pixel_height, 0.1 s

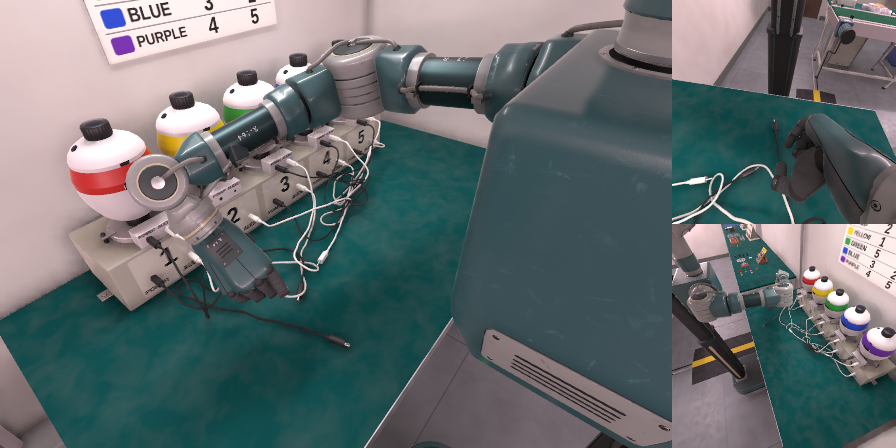R -112 429 403, 25 89 39, 61 17 -78, 11, tips 17 28 107, 17 66 108, 6 43 74, -10 40 66, -21 39 60. Base. Camera 538, -2 62 78, 100 3 0

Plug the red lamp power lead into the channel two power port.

R292289096496538496501t500500500i500500500m500500500r500500500l500500500 B500500500
